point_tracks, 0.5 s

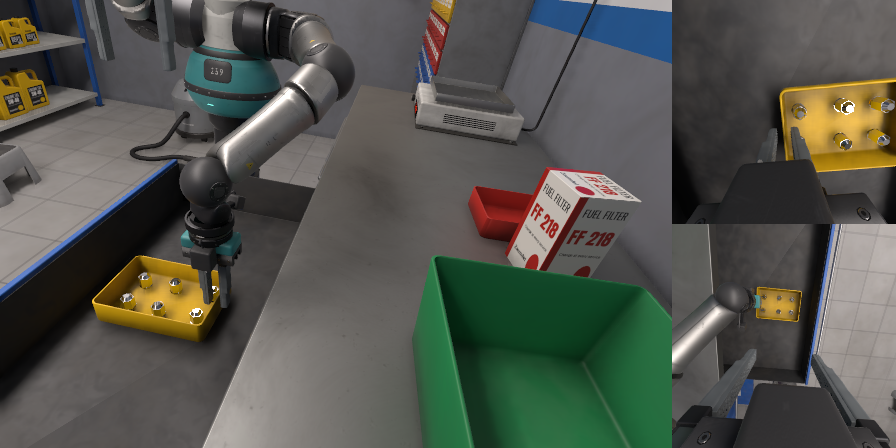R -274 -232 508, -12 82 56, -98 -19 6, 80. L -207 128 639, -12 82 56, -98 -19 6, 19. Camera 533, 12 -82 -56
0: (118.4, -53.1, 0.442)
1: (170.9, 60.5, 0.505)
2: (102.2, 49.0, 0.512)
10: (211.1, 242.6, 0.571)
11: (205.0, 294.8, 0.640)
12: (226.6, 299.3, 0.638)

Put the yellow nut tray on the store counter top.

10: (212.7, 255.1, 0.586)
11: (206.6, 304.9, 0.655)
12: (227.7, 309.4, 0.652)
